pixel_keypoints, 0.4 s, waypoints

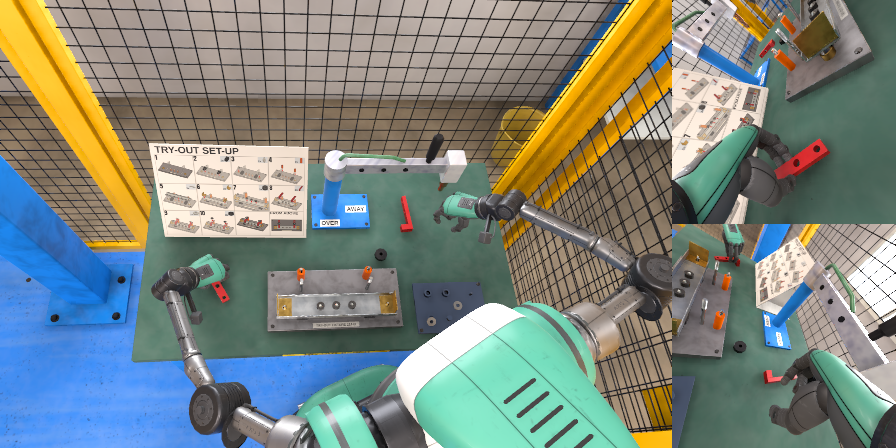R 309 2 1334, -8 44 89, -87 -47 16, 19, tips 15 23 124, 15 70 125, 7 44 74, -10 40 66, -21 39 60. L -345 158 1351, -21 25 94, -83 47 -31, 16, tips 15 -32 123, 23 -63 125, 6 -63 124, -10 -43 56, -22 -42 51. Base. Camera 1336, 8 -44 -89

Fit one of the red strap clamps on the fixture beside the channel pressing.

R622469500616505499601493500t500500500i500500500m500500500r500500500l500500500 L384559474380580474385571472t503473489i498515495m499512495r500500500l500500500 B500500500
